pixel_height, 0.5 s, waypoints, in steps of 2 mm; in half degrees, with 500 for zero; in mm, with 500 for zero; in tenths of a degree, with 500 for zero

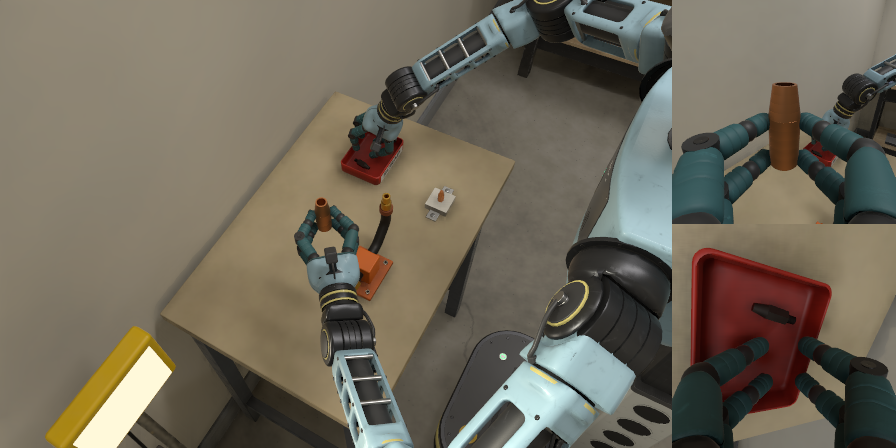R 10 1068 896, -35 92 16, -89 -39 25, 24, tips 18 -20 131, 19 20 131, -19 18 130, -19 -18 130. L -70 857 553, -16 0 99, 99 0 16, 19, tips 19 18 130, 19 -17 130, -19 -17 130, -19 18 130. Base. Camera 1904, -5 84 54, 100 6 0

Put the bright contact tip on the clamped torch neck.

R383132452498494491501t500500500i500500500m500502500r500498501 L323220524500500500485t500475489i499540472m499541470r499460473 B500500500
